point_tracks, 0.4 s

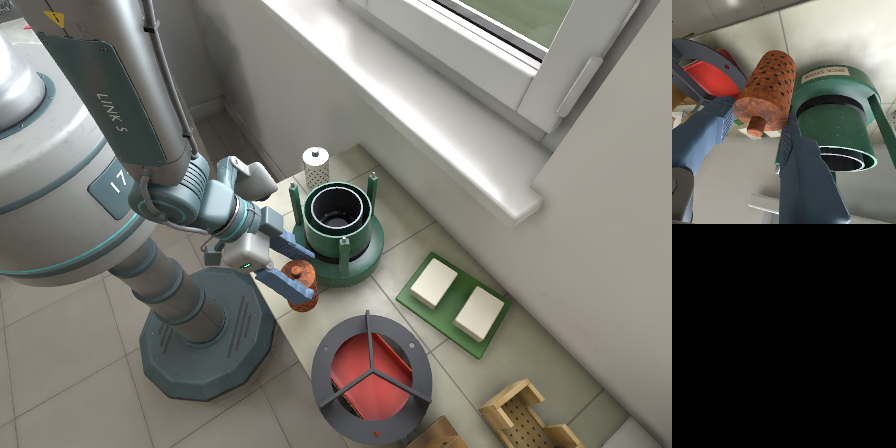R -56 60 583, 56 43 71, -8 -82 56, 58. Camera 1510, -2 -55 -83
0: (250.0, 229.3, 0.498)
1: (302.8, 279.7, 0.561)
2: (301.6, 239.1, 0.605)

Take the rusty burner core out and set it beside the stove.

0: (256.7, 248.7, 0.538)
1: (306.2, 291.0, 0.604)
2: (303.5, 254.0, 0.645)
